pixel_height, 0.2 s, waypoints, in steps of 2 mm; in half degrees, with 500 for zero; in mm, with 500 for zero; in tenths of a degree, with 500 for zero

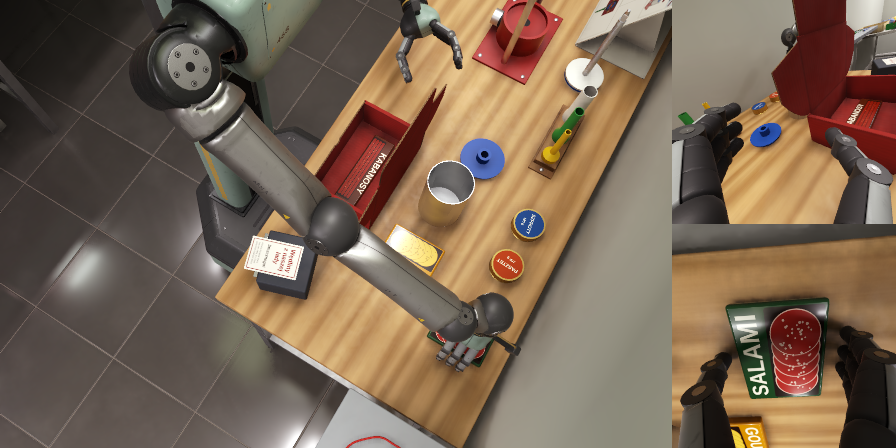R 292 1365 220, -1 100 1, -51 0 -86, 124, tips 0 -72 145, 23 70 146, 0 70 146, -23 70 146. L 229 1229 797, 23 14 -96, -93 34 -17, 97, tips 0 58 145, 23 -56 147, 0 -56 147, -23 -57 147. Base. Camera 2142, 1 95 33, 100 -1 0

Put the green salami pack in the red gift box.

R464333387500500500501t500500500i500500500m500500500r500500500 L431066457500500500501t500501500i500500500m500500500r500500500 B500500500
